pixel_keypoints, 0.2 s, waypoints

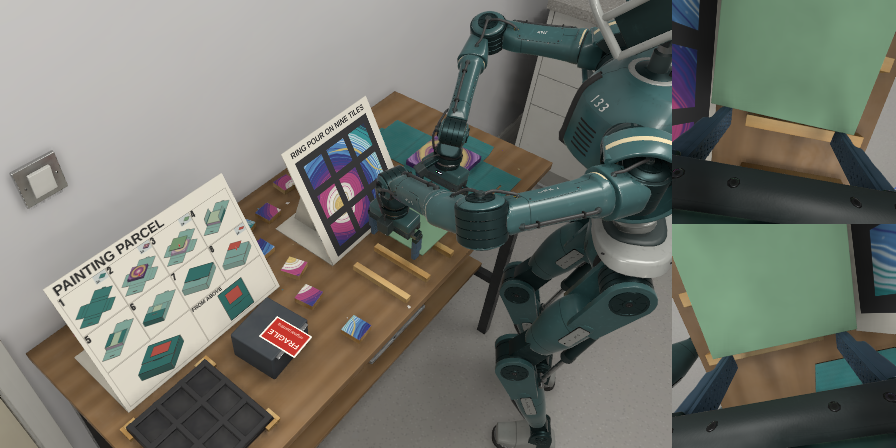R 253 -52 1560, -8 77 64, -74 -47 47, 110. L 140 40 1469, 8 61 79, 75 49 -45, 110. Base. Camera 1129, 0 -70 -71

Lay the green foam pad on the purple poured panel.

R616392521628467521586434520 L568454524589521523547483522 B500500500
